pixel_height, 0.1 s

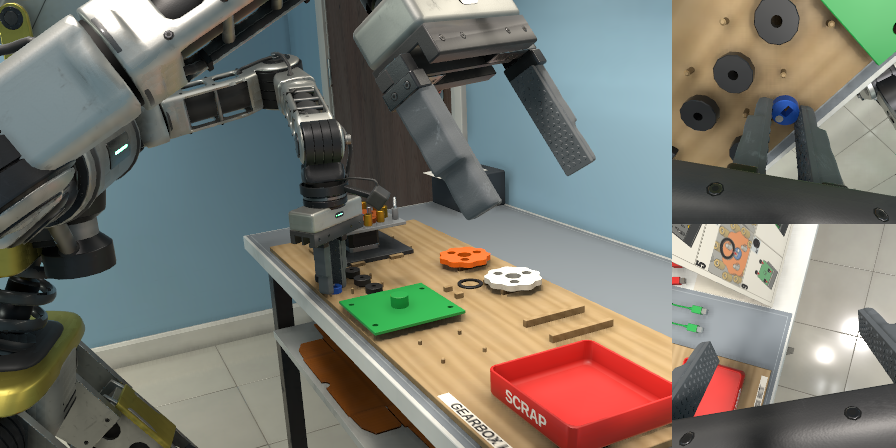R 108 89 403, 41 83 -38, -68 0 -73, 110. L -34 354 951, 0 100 0, -63 0 -77, 19. Base. Camera 378, -2 27 96, 100 8 0

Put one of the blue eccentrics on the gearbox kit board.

R527170289500500500500 L332281024500500500481
